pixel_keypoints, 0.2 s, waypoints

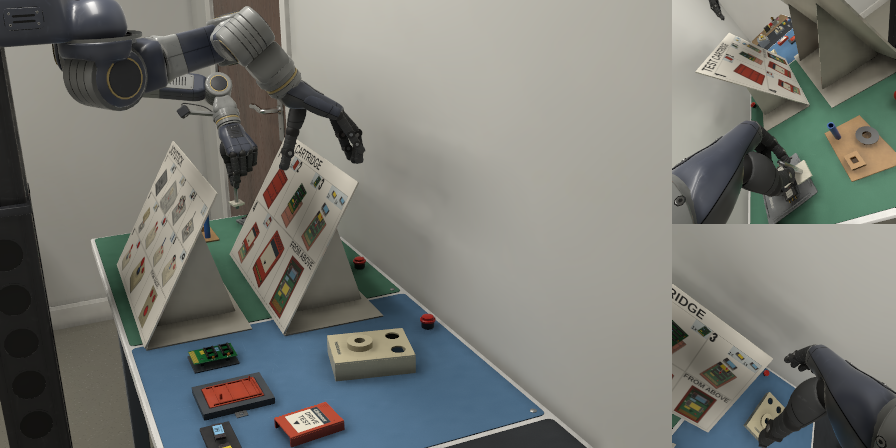R -28 -108 1331, 4 94 33, 93 -15 33, 96, tips 15 -12 123, 21 106 124, 4 106 125, -13 107 122, -28 104 102. L -244 -101 1955, 3 94 33, -48 -28 83, 0, tips 15 -36 124, 16 -56 125, 7 -45 65, -10 -42 58, -21 -42 52. Base. Camera 666, -4 -94 -34

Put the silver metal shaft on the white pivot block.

R479293500t500500500 L414362504415432504419435505t501494498i501506498m500500500r500500500l500500500 B500500500
